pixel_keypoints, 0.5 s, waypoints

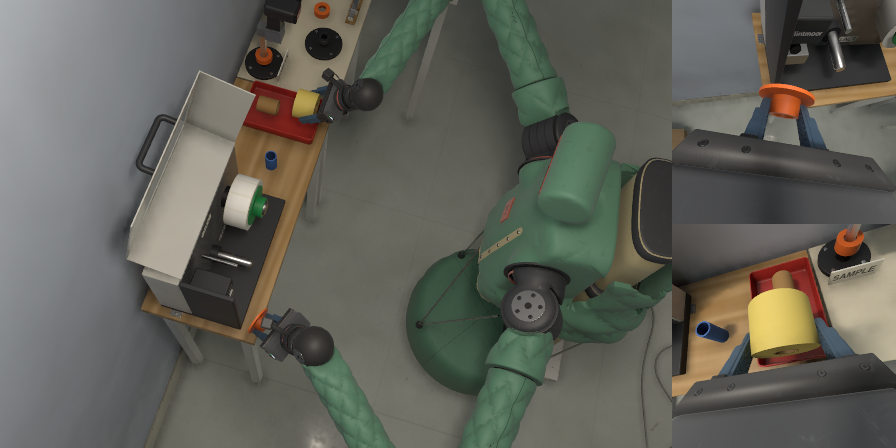R -75 -328 1947, -74 4 67, 29 -88 38, 80. L -170 241 1654, -59 -10 80, 59 -74 34, 37. Base. Camera 1768, 6 -37 -93

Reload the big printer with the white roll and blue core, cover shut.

R504312501468342502478303500 L455668500434639499421662501 B500500500
